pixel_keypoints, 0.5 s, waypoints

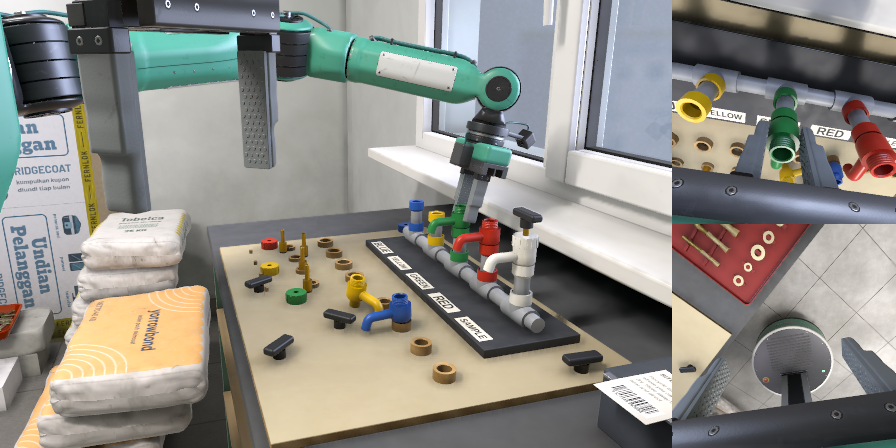R -76 -34 329, 2 96 28, -41 26 -87, 110. L 220 -20 982, -21 95 21, 28 26 -92, 30. Base. Camera 403, -2 -96 -28

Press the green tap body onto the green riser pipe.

R358106507433386505293446507 L645379500636489495619475506 B500500499
